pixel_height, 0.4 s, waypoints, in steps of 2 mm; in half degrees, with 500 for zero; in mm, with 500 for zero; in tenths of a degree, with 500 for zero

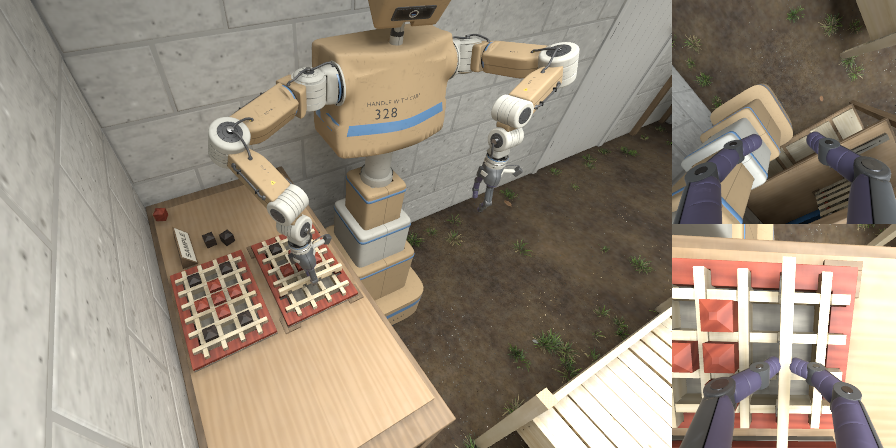R -63 844 581, 13 99 4, 47 -2 -88, 6, tips 0 -11 145, 0 12 146. L 464 741 804, 0 100 0, -2 0 -100, 45, tips 0 31 146, 0 -31 146. Base. Camera 1718, 1 73 69, 100 -1 0

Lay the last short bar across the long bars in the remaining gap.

R309276434500500500494t500519490i500472485 L477200489500500500499t500500500i500500500 B500500501
